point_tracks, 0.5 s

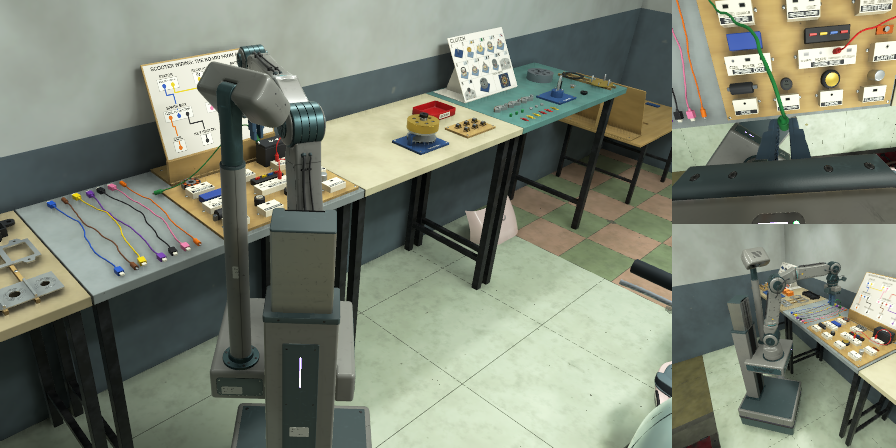R -228 -257 1814, -2 83 56, 74 -36 56, 12. Base. Camera 1808, 4 -86 -50
0: (253.7, 94.2, 1.746)
1: (251.2, 135.1, 1.804)
2: (260.3, 132.0, 1.823)
base: (0.000, 0.000, 0.000)

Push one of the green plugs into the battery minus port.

0: (299.0, 86.6, 1.818)
1: (289.0, 113.7, 1.915)
2: (294.2, 111.1, 1.925)
